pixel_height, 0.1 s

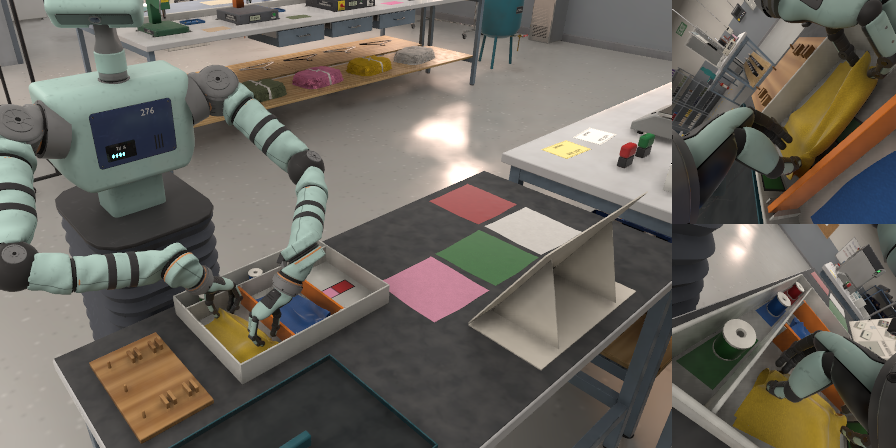R -262 824 1035, 0 100 0, 77 0 64, 21, tips 12 23 104, 18 56 105, 4 56 105. L -152 814 938, 0 100 -1, 77 0 64, 21, tips 13 -23 104, 18 -56 105, 3 -56 105. Base. Camera 856, 0 50 87, 100 0 0

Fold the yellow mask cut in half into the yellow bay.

R223307040500500500499t500500500i500500500m500499500 L266332049500500500501t500500500i500500500m500500500 B500500500
